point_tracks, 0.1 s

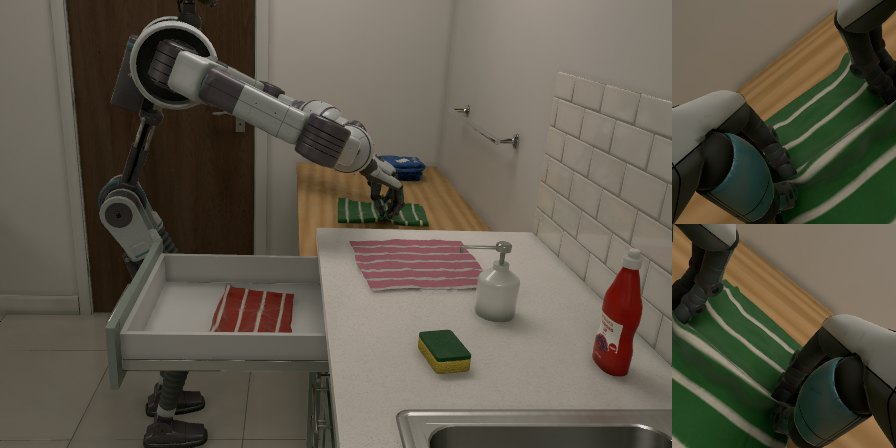R 169 -40 2146, -2 94 33, 98 -4 18, 1, tips 22 49 151, 30 69 153, 6 71 154. L 167 -96 2302, -2 95 32, -99 -5 11, 2, tips 22 -49 151, 30 -70 153, 6 -73 153. Base. Camera 1503, 5 -94 -33
0: (386.3, 177.2, 2.106)
1: (381.6, 211.4, 2.145)
2: (387.5, 211.2, 2.148)
3: (0.022, 0.049, 0.151)
4: (0.030, 0.069, 0.153)
5: (0.006, 0.071, 0.154)
10: (382.0, 164.5, 2.263)
11: (377.7, 196.4, 2.304)
12: (383.7, 196.7, 2.301)
13: (0.022, -0.049, 0.151)
14: (0.030, -0.070, 0.153)
15: (0.006, -0.073, 0.153)
base: (0.000, 0.000, 0.000)

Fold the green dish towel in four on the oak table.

0: (386.7, 172.9, 2.102)
1: (382.0, 207.2, 2.140)
2: (387.8, 207.0, 2.143)
3: (0.022, 0.054, 0.149)
4: (0.030, 0.066, 0.152)
5: (0.006, 0.070, 0.152)
10: (382.1, 160.4, 2.258)
11: (377.9, 192.5, 2.299)
12: (383.5, 192.8, 2.296)
13: (0.023, -0.053, 0.150)
14: (0.030, -0.066, 0.152)
15: (0.006, -0.071, 0.152)
